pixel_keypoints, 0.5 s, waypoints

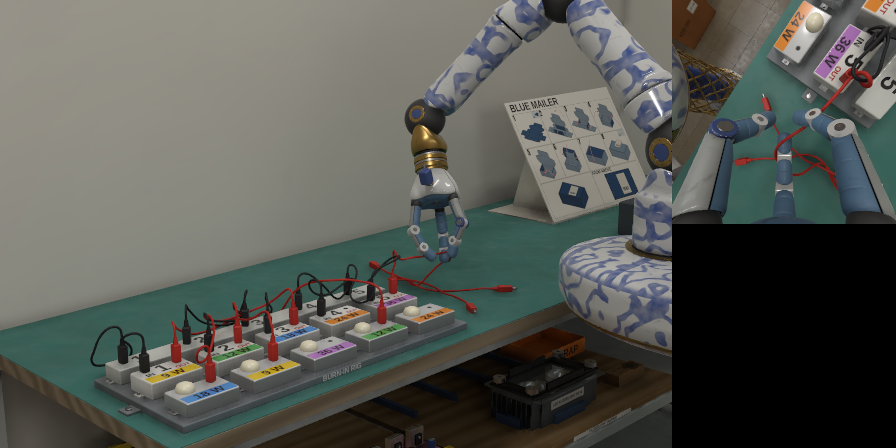R 187 50 1868, 10 96 -26, -71 25 66, 23, tips 0 -19 146, 18 10 147, -16 10 147. Base. Camera 599, -2 -97 -24

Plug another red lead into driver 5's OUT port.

R614490519628572506623586508i498500499m500498500 B500500500
